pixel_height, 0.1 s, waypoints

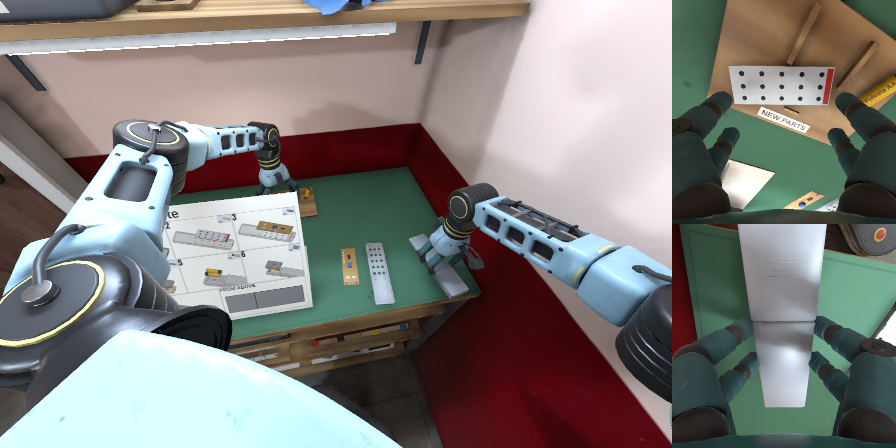R 266 565 335, 0 100 0, -93 0 -36, 42, tips 18 -29 131, 19 29 131, -19 29 131, -19 -29 131. L -179 571 568, 6 100 -8, 80 0 60, 87, tips 19 51 131, 19 -52 131, -19 -51 131, -19 51 131. Base. Head 31 50. Camera 626, 0 77 63, 100 0 0

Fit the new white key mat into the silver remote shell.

R436261062500501500486t500527492i499457478m500455475r499544475 L280203043501501501501t500500500i500499500m500500500r500500500 B500500500
